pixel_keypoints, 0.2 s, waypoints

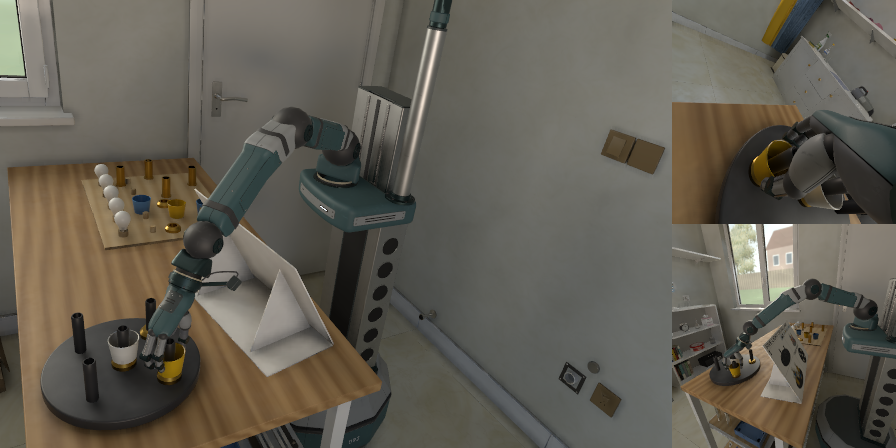R -327 260 989, -14 88 44, -42 35 -83, 47, tips 16 14 124, 21 76 126, 4 75 126. Base. Camera 796, 14 -88 -44

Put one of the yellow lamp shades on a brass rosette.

R334621500347680502321711497t500498500i500502500m500502500 B500500500
